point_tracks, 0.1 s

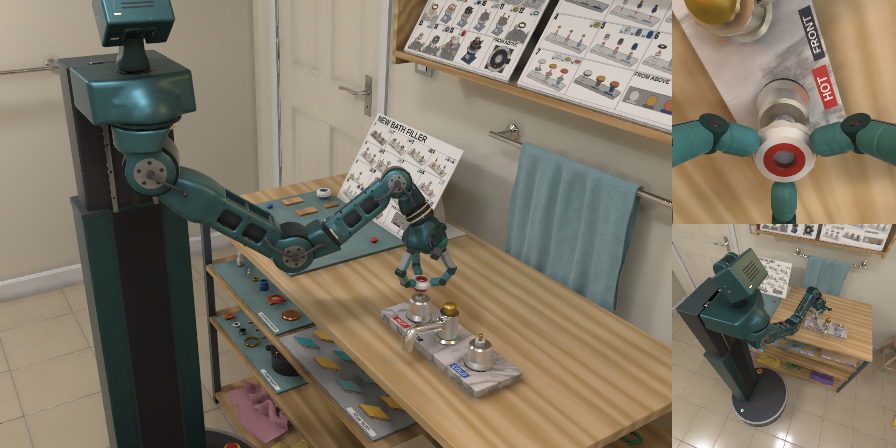R 191 132 1580, -1 91 42, -93 -17 33, 39, tips 0 -27 137, 24 14 137, -24 14 137. Base. Camera 899, 1 -91 -42
0: (424.0, 233.6, 1.529)
1: (433.2, 284.5, 1.570)
2: (407.6, 279.3, 1.590)
3: (0.000, -0.027, 0.137)
4: (0.024, 0.014, 0.137)
5: (-0.024, 0.014, 0.137)
base: (0.000, 0.000, 0.000)

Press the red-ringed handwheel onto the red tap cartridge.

0: (423.8, 234.1, 1.530)
1: (429.8, 284.3, 1.573)
2: (410.8, 280.5, 1.588)
3: (0.000, -0.005, 0.122)
4: (-0.002, -0.003, 0.116)
5: (0.002, -0.001, 0.117)
